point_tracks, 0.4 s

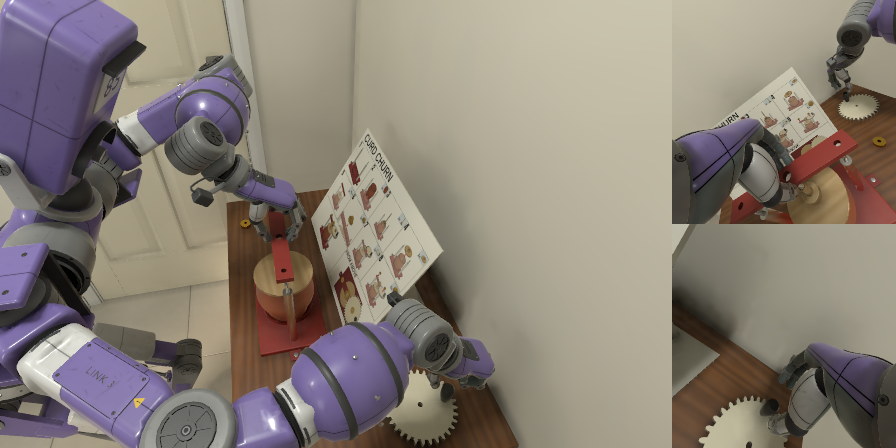R 200 265 682, -3 75 67, 98 -12 18, 45, tips 15 16 124, 23 77 125, 6 77 125, -10 40 66. L -104 19 737, 1 73 68, -98 15 -16, 24, tips 15 -25 124, 24 -64 125, 6 -65 125, -11 -44 55. Base. Camera 740, 0 -74 -68
0: (469.5, 338.8, 0.602)
1: (433.9, 381.0, 0.676)
2: (469.0, 373.6, 0.688)
3: (0.015, 0.016, 0.124)
4: (0.023, 0.077, 0.125)
5: (0.006, 0.077, 0.125)
6: (-0.010, 0.040, 0.066)
10: (271.3, 181.4, 0.656)
11: (266.8, 235.4, 0.734)
12: (290.7, 231.6, 0.741)
13: (0.015, -0.025, 0.124)
14: (0.024, -0.064, 0.125)
15: (0.006, -0.065, 0.125)
16: (-0.011, -0.044, 0.055)
base: (0.000, 0.000, 0.000)

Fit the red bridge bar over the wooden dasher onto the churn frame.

0: (469.5, 339.1, 0.602)
1: (433.7, 381.4, 0.676)
2: (469.0, 373.9, 0.688)
3: (0.015, 0.017, 0.124)
10: (271.7, 184.4, 0.660)
11: (271.1, 237.4, 0.738)
12: (286.9, 234.8, 0.743)
13: (0.017, -0.051, 0.116)
14: (0.021, -0.051, 0.121)
15: (0.006, -0.053, 0.121)
